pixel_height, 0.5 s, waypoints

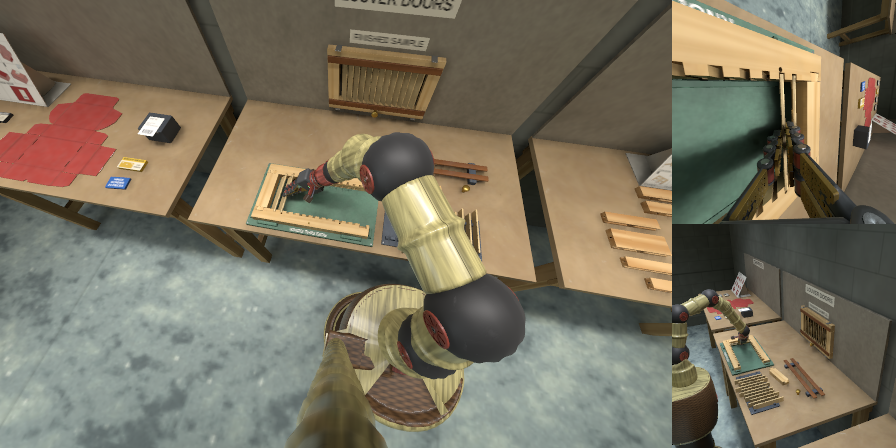R -196 805 500, -70 70 13, -69 -72 13, 5. Base. Head 11 66. Camera 846, 0 91 40, 100 0 0

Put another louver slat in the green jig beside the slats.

R287191039500500500515 B500500500
